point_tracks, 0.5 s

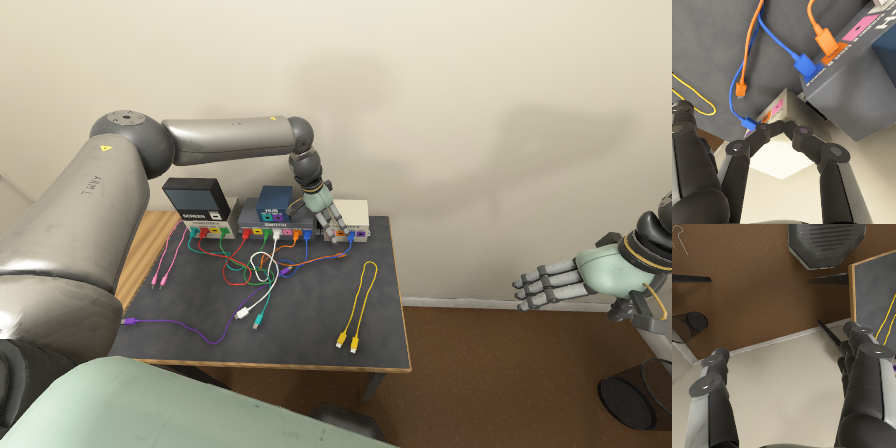R 413 141 450, 0 67 75, -97 -19 17, 126, tips 0 -75 145, 23 74 147, 0 74 147, -23 74 147. L -40 -17 799, 15 57 81, -58 -61 54, 0, tips 0 8 145, 23 -98 133, 0 -5 147, -23 -96 135. Base. Camera 706, 0 -67 -75
0: (625.5, 266.2, 0.360)
1: (615.4, 313.0, 0.437)
2: (522.9, 292.9, 0.462)
3: (0.000, -0.075, 0.145)
4: (0.023, 0.074, 0.147)
5: (0.000, 0.074, 0.147)
6: (-0.023, 0.074, 0.147)
10: (314.0, 192.2, 0.702)
11: (320.6, 215.8, 0.805)
12: (324.1, 219.6, 0.794)
13: (0.000, 0.008, 0.145)
14: (0.023, -0.098, 0.133)
15: (0.000, -0.005, 0.147)
16: (-0.023, -0.096, 0.135)
base: (0.000, 0.000, 0.000)

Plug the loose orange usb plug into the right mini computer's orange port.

0: (625.7, 266.3, 0.360)
1: (615.4, 313.1, 0.437)
2: (522.8, 293.0, 0.462)
10: (311.6, 224.2, 0.691)
11: (316.0, 244.6, 0.793)
12: (318.7, 253.1, 0.772)
13: (0.000, 0.017, 0.145)
14: (0.023, -0.103, 0.130)
15: (0.000, -0.014, 0.146)
16: (-0.023, -0.101, 0.130)
